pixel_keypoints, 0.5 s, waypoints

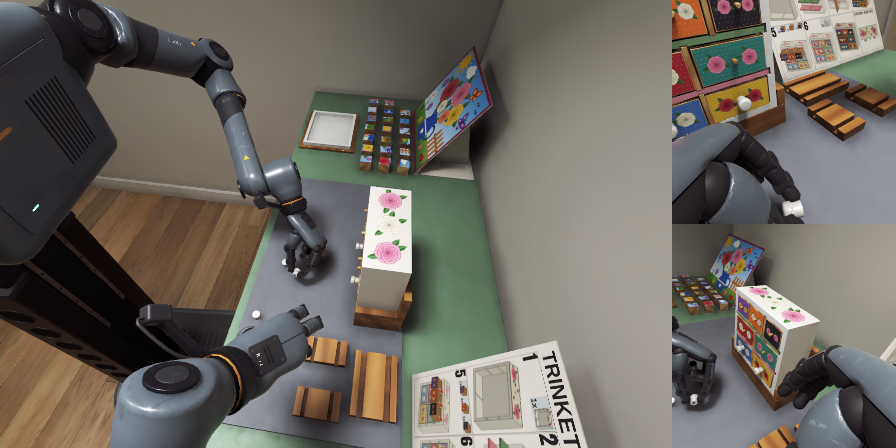R -93 163 485, -20 28 94, 90 -34 29, 74, tips 17 1 124, 28 92 125, 6 92 125, -13 40 66. L -88 107 766, -30 88 37, -91 -38 18, 4, tips 17 -30 124, 24 -57 125, 6 -44 66, -13 -43 58. Base. Camera 719, 2 -64 -77

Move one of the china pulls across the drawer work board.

R439667500t500501500i500501500m500500500r500500500 L453482462455529528460532528t503486496i499514495m500499498r500500499 B500500500
